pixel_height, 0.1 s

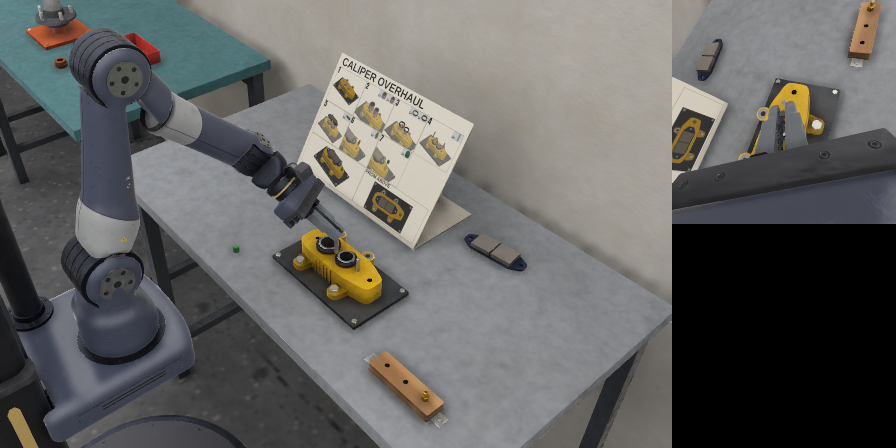R 0 895 1041, 72 65 -25, -34 1 -94, 6. Base. Camera 1043, 0 64 76, 100 0 0

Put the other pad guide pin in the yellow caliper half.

R323214150501493500494 B500500500
